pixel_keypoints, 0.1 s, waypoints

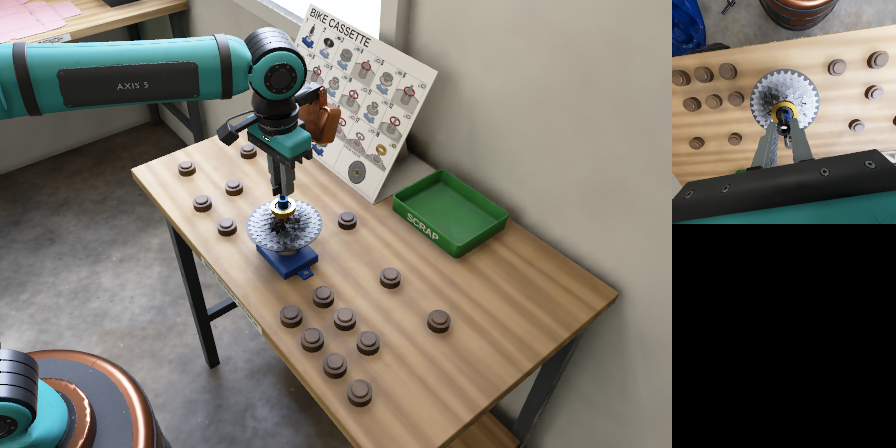R -92 -68 959, 0 73 69, -69 -50 52, 18. Base. Camera 789, 0 -73 -69

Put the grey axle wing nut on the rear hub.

R440355504448447509441439499 B500500500
